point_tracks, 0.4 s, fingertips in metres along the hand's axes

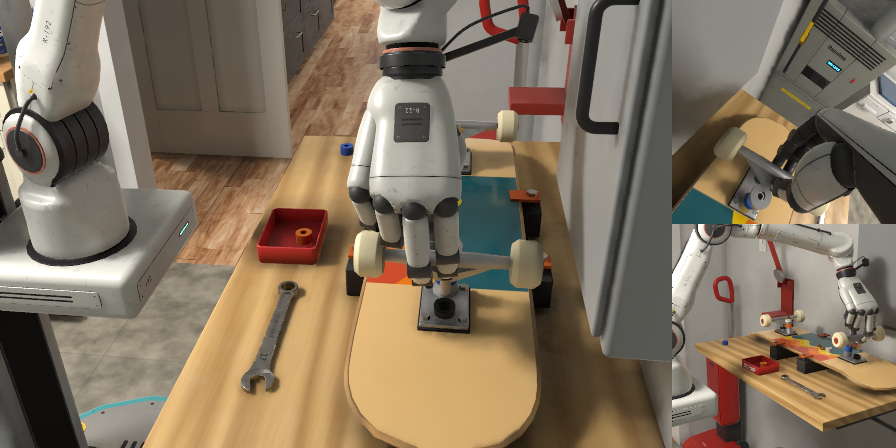R 109 32 780, 13 72 68, -15 69 -70, 12, tips 22 51 176, 33 85 178, 9 84 177, -15 61 80, -31 59 72. Base. Camera 573, -4 -87 -50
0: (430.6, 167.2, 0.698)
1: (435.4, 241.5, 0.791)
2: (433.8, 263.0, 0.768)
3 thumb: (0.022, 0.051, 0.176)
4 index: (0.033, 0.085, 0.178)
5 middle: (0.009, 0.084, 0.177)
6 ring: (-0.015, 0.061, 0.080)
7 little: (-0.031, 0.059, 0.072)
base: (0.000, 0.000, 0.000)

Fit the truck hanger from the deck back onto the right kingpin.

0: (429.4, 182.2, 0.711)
1: (434.2, 258.2, 0.799)
2: (433.2, 271.4, 0.785)
3 thumb: (0.024, 0.073, 0.169)
4 index: (0.032, 0.075, 0.174)
5 middle: (0.008, 0.073, 0.172)
6 ring: (-0.014, 0.061, 0.080)
7 little: (-0.030, 0.059, 0.073)
